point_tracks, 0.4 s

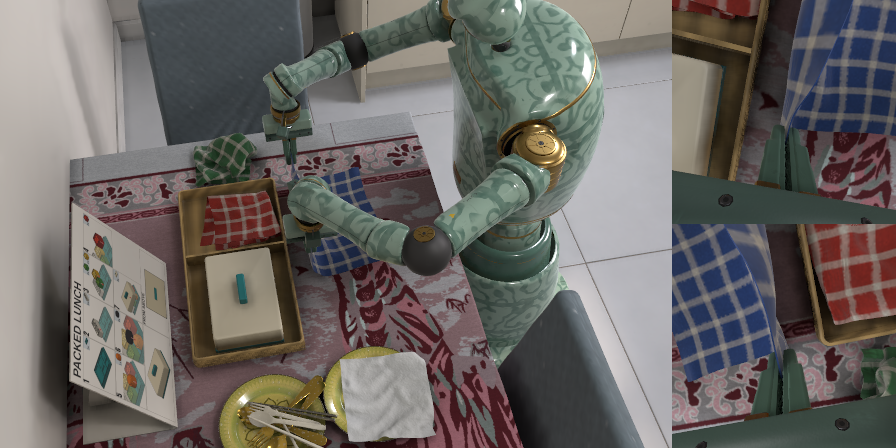R -109 -159 2053, 5 76 65, -98 16 -11, 2. L -56 51 1892, -2 49 87, 98 -16 11, 2. Base. Camera 1629, -1 -61 -79
0: (285.5, 115.8, 1.975)
1: (294.5, 156.7, 2.054)
2: (285.6, 158.1, 2.052)
10: (309.1, 218.9, 1.788)
11: (314.6, 244.8, 1.893)
12: (304.9, 246.4, 1.891)
base: (0.000, 0.000, 0.000)

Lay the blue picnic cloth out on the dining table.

0: (296.7, 111.6, 1.977)
1: (302.7, 153.1, 2.056)
2: (294.7, 154.2, 2.053)
10: (324.5, 213.0, 1.789)
11: (326.0, 240.2, 1.894)
12: (317.1, 241.5, 1.890)
